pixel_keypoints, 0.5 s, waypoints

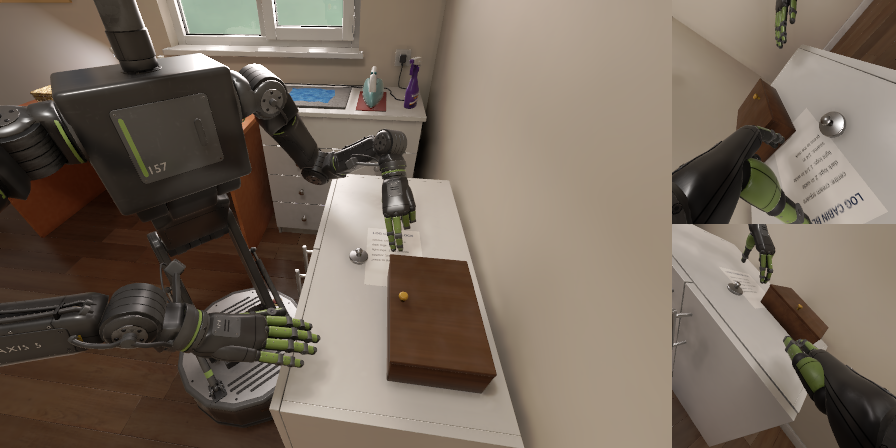R -139 231 537, 12 75 65, 97 -22 8, 29, tips 55 104 74, 26 143 96, 4 153 102, -18 145 98, -40 123 86. L 154 19 776, 24 78 58, 12 -62 78, 96, tips 15 12 123, 23 -106 124, 6 -106 125, -10 -40 67, -21 -39 59. Camera 581, -1 -76 -65

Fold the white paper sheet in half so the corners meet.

R400636500408697500438684501t501500500i500500500m501500500r500500500l500500500 L560471536556504537557548543t500500500i500500500r500500500l501500500
